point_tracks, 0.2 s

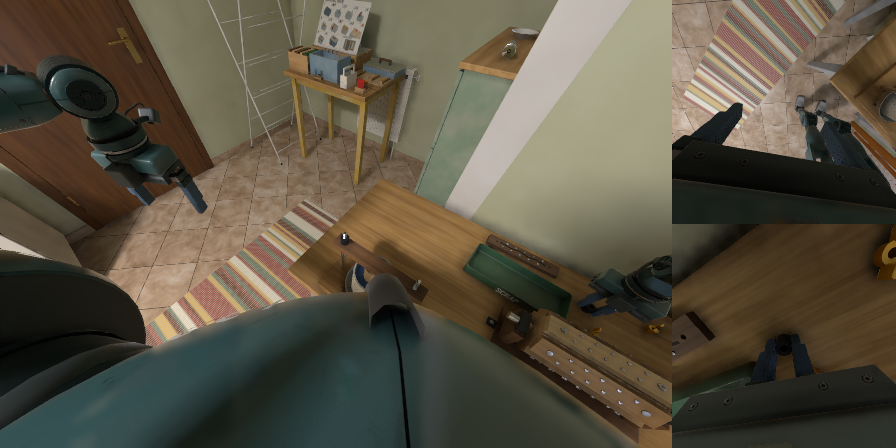R 683 224 602, 0 62 79, 59 64 -50, 21. L -327 -44 450, 0 62 79, 98 15 -12, 110. Base. Camera 628, 0 -62 -79
0: (636.6, 289.1, 0.507)
1: (580.6, 300.2, 0.612)
2: (598.1, 312.6, 0.592)
10: (129.0, 148.3, 0.355)
11: (201.8, 205.5, 0.442)
12: (143.7, 196.6, 0.457)
base: (0.000, 0.000, 0.000)

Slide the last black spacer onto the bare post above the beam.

0: (639.3, 288.1, 0.503)
1: (583.4, 300.1, 0.606)
2: (599.2, 311.2, 0.588)
